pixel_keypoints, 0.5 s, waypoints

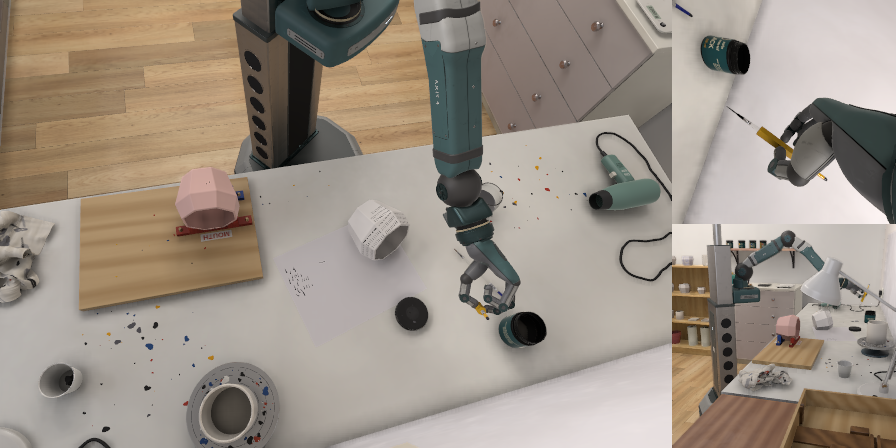R 266 163 719, -29 94 15, 93 32 -20, 3, tips 18 31 106, 19 55 108, 6 42 69. Base. Camera 891, 12 -39 -91

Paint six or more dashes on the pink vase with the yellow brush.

R719569529702662507711665511t500501499i500498499m500500500 B500500500
